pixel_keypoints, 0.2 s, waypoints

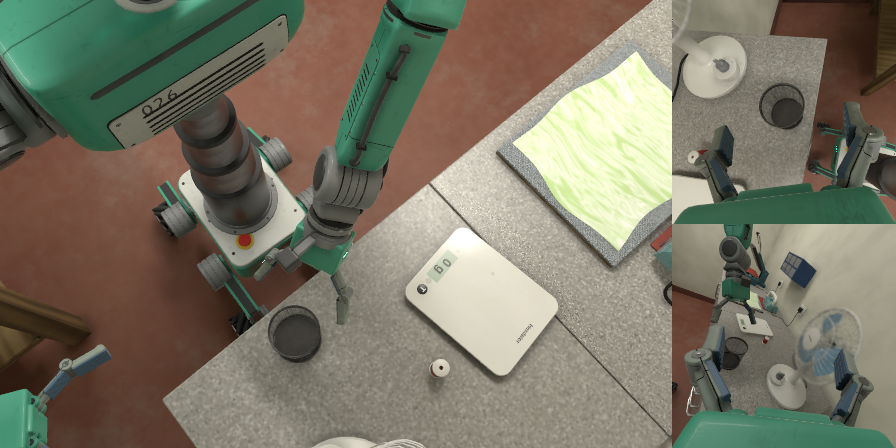R -255 206 691, 96 -23 15, 27 75 -61, 116. L -53 109 896, -31 78 55, -88 -45 15, 116. Camera 1917, 0 -30 -95

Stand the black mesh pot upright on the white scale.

R167812500274690500279853500 L485534522
